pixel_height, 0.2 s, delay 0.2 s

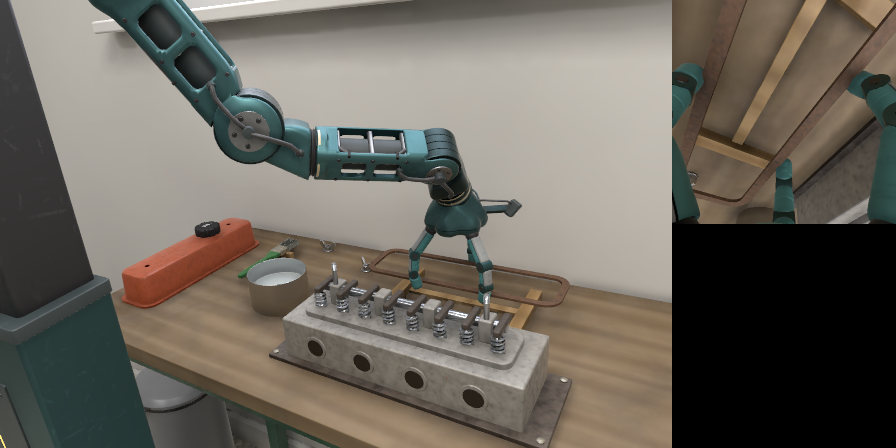R 163 439 801, 0 100 0, -55 0 -83, 125, tips 0 -80 152, 58 33 154, -57 33 154. Base. Camera 498, -4 37 93, 100 10 0

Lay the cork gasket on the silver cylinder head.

R455269073500500500485t500514503i491495502m510494501 B500500500
